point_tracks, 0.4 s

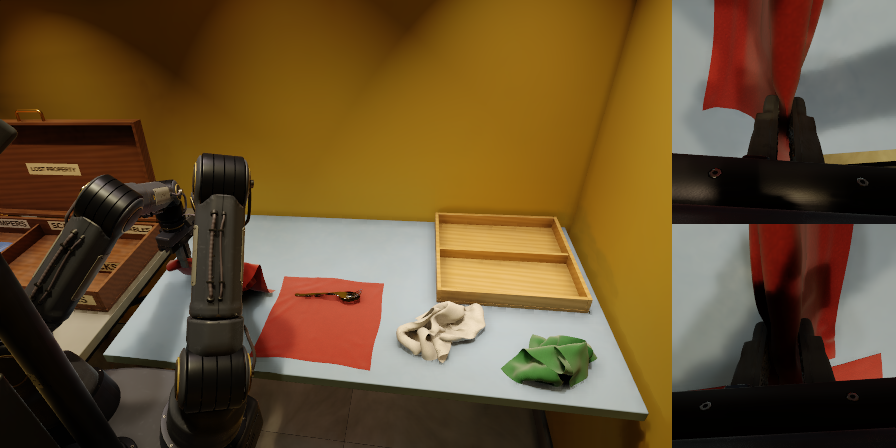R -298 127 1185, 7 83 56, 35 -55 76, 21. L -426 107 1230, 7 83 56, -35 54 -76, 8. Base. Camera 1634, -7 -83 -56
0: (216.7, 233.8, 1.117)
1: (222.3, 274.0, 1.169)
2: (230.3, 264.7, 1.200)
10: (173.8, 226.0, 1.163)
11: (182.4, 263.7, 1.219)
12: (188.4, 257.7, 1.240)
base: (0.000, 0.000, 0.000)

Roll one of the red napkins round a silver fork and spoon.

0: (207.3, 233.0, 1.072)
1: (214.4, 274.6, 1.124)
2: (221.6, 265.2, 1.154)
10: (161.0, 226.7, 1.110)
11: (171.3, 265.8, 1.167)
12: (176.5, 260.1, 1.187)
